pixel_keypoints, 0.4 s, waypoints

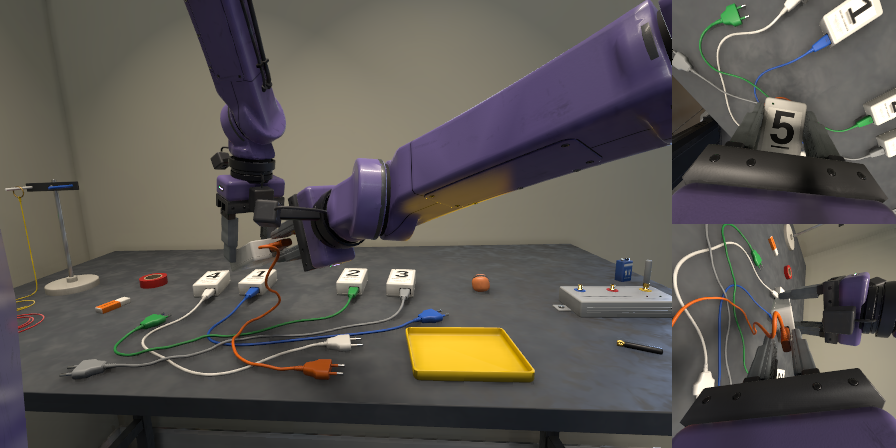R -73 30 519, -57 26 78, -24 -96 15, 23. L -144 42 595, -11 94 32, 79 -11 61, 54. Camera 287, -4 -98 -18

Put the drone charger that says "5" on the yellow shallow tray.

R500492476455548480449504481 L415430500430532495394541505
